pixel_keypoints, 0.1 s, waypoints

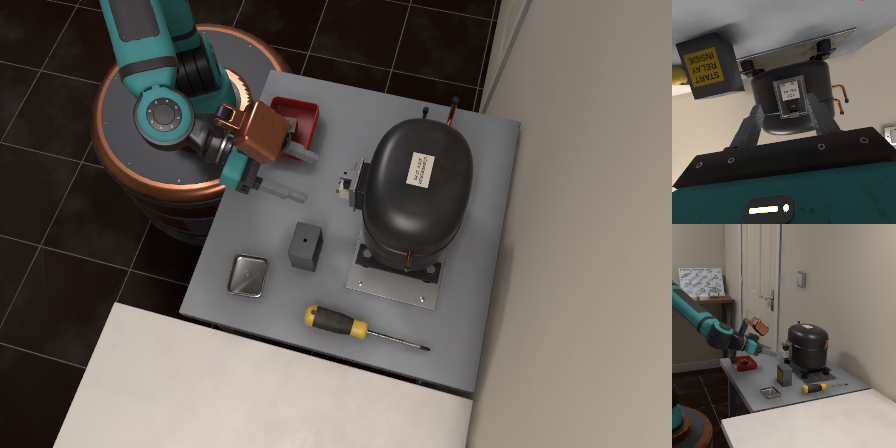R -49 -74 843, 91 35 24, 26 -90 35, 60. Camera 864, -3 -37 -93

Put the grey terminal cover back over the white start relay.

R373430465434520491451442496
